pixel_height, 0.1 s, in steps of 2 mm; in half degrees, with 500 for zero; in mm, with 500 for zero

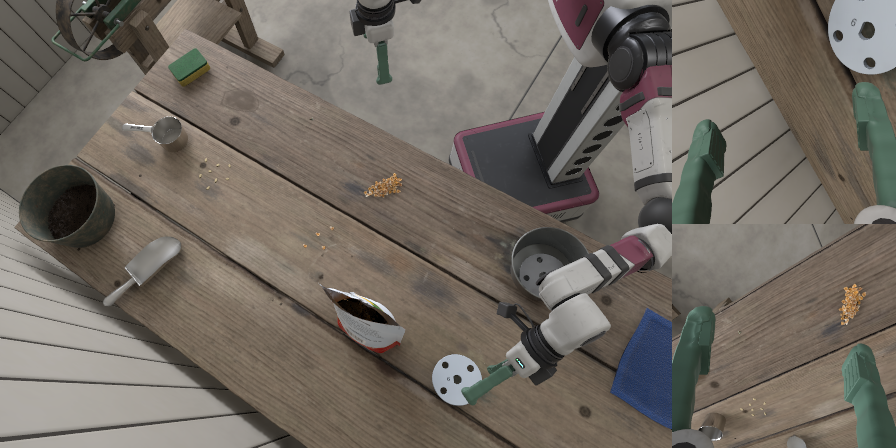R -5 825 645, 0 100 0, 20 0 -98, 100. L 164 953 24, -63 65 -42, 55 76 36, 100. Camera 1907, -10 94 33, 99 11 0

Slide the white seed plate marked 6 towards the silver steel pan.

done
